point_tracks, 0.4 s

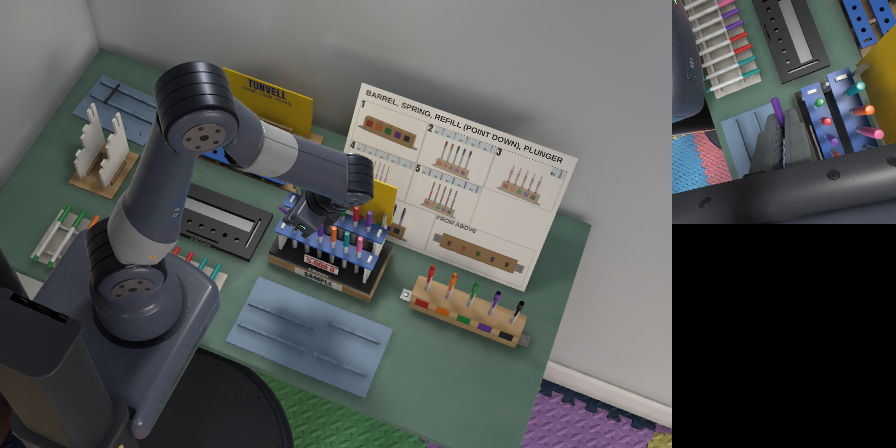R -77 -13 1694, -45 25 86, 46 -76 46, 6. Base. Camera 1689, 4 -51 -86
0: (321.0, 197.1, 1.591)
1: (287.4, 221.1, 1.688)
2: (294.4, 210.1, 1.700)
base: (0.000, 0.000, 0.000)

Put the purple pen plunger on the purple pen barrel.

0: (369.1, 258.1, 1.564)
1: (338.9, 248.8, 1.673)
2: (349.1, 244.4, 1.679)
